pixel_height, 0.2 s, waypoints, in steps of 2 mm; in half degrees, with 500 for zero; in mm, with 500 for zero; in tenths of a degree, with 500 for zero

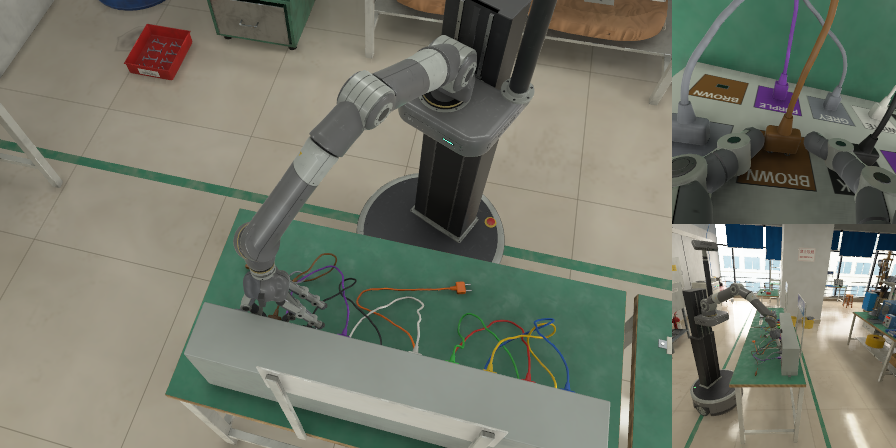R -234 1485 568, 2 96 -27, 100 -4 -7, 39, tips 0 -32 176, 30 123 158, 0 30 178, -30 123 158. Base. Camera 2471, -4 87 49, 100 5 0

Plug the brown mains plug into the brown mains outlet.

R274312492493505493501t500500500i500501499m500500500r500502498 B500500500
